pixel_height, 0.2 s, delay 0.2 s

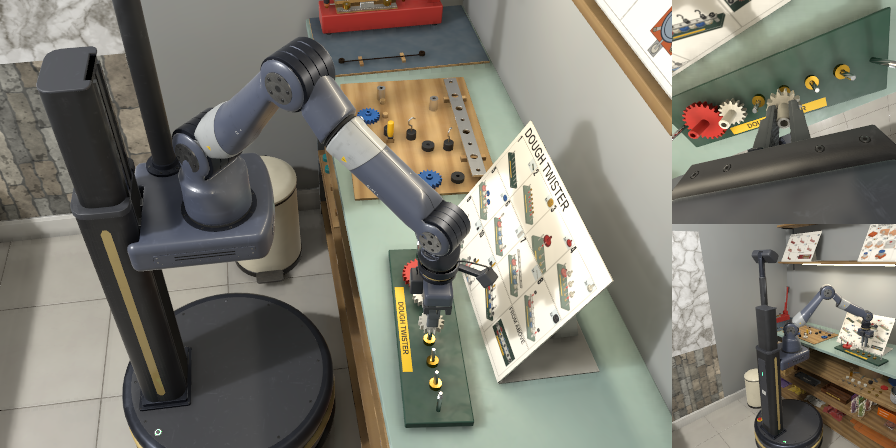R 152 1062 817, 0 100 0, -4 0 -100, 15. Base. Camera 1162, -1 71 70, 100 2 0

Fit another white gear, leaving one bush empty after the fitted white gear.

R431317094501500500495 B500500500
